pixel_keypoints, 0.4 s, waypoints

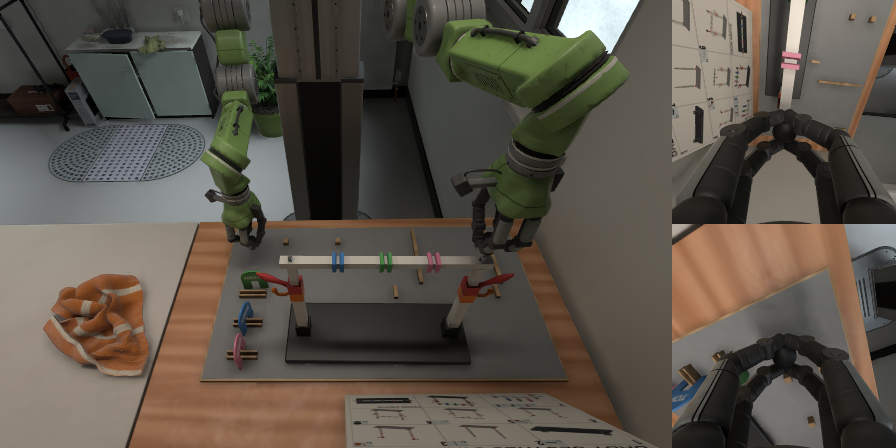R -214 39 909, 2 66 75, 38 -70 61, 0, tips 19 -5 145, 18 5 146, -18 6 145, -18 -5 146. L 238 24 555, 2 66 75, -7 -75 66, 0, tips 19 6 146, 18 -5 146, -18 -5 146, -18 6 146. Base. Camera 786, -2 -66 -75

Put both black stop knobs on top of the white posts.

R404472501411528498417517503t500519489i500471482m500473483r500529482 L680445520649521517654536518t499480488i500530481m500530480r500469481 B500500500
